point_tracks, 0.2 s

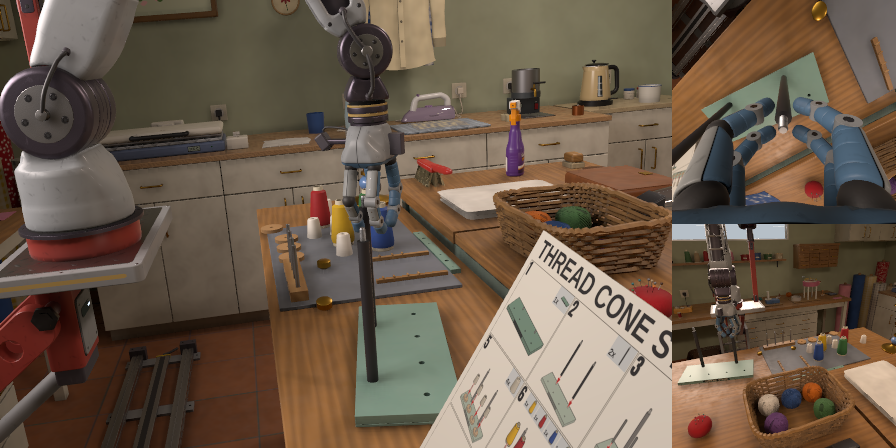R 60 -6 959, 8 96 27, 45 -28 85, 20, tips 19 -17 147, 18 18 146, -18 18 147, -18 -18 146. Base. Camera 458, -8 -96 -27
0: (368.7, 141.7, 0.926)
1: (368.6, 222.9, 0.942)
2: (378.9, 215.9, 0.975)
3: (0.019, -0.017, 0.147)
4: (0.018, 0.018, 0.146)
5: (-0.018, 0.018, 0.147)
6: (-0.018, -0.018, 0.146)
base: (0.000, 0.000, 0.000)

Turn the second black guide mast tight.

0: (369.9, 140.0, 0.935)
1: (376.8, 220.3, 0.949)
2: (373.2, 213.8, 0.987)
4: (0.018, 0.019, 0.146)
5: (-0.018, 0.017, 0.147)
6: (-0.018, -0.017, 0.146)
